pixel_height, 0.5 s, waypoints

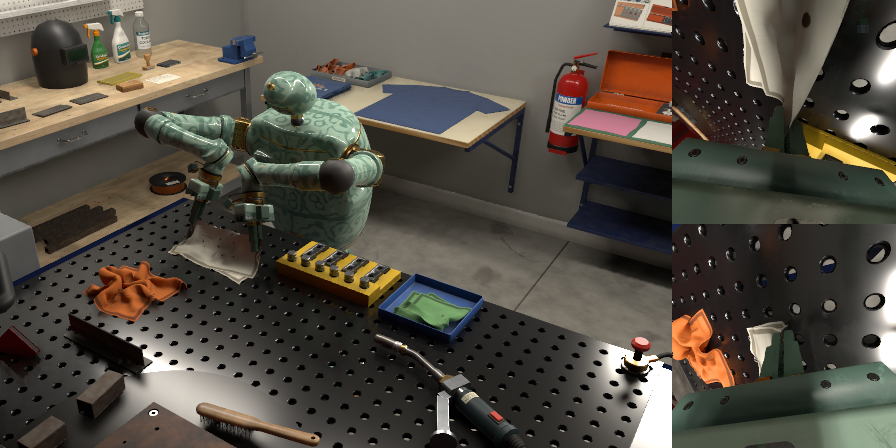R -413 964 1849, -36 90 -25, 45 40 80, 3. L -212 969 1690, 7 84 -54, 65 38 66, 3. Base. Camera 1026, 0 47 88, 100 -1 0

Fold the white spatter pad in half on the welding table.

R200222038500500500503 L261249036500500500502 B500500500
